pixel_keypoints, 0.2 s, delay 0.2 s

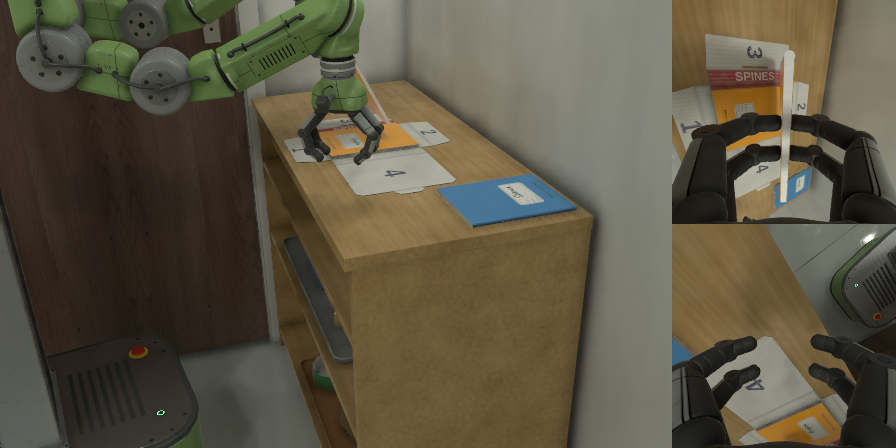R 11 -118 1313, 5 90 44, -95 -10 30, 55, tips 18 -35 135, 18 35 135, -18 36 136, -18 -36 136. L 17 -361 1564, 52 70 49, 82 -57 -4, 4, tips 18 10 127, 18 -9 125, -18 -9 126, -18 11 127. Base. Camera 545, -5 -90 -44

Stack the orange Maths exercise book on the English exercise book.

R502302500524402501486398499t500499501i500500500m500500500r500500500 L492178469526247470519255469t500496497i500507497m500508495r500490494 B500500500
